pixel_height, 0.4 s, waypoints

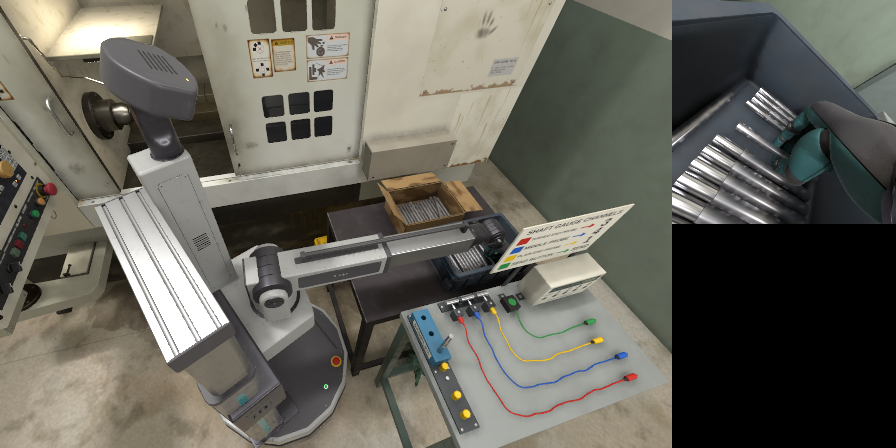R 654 1031 727, -6 100 -2, 96 7 27, 8, tips 15 33 121, 24 56 121, 5 57 121, -8 29 70, -16 30 60. Base. Camera 1020, 3 76 65, 100 -3 0

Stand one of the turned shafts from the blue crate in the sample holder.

R491253009500511500492t503524489i497488495m500491496r500500494l500500497 B500500500
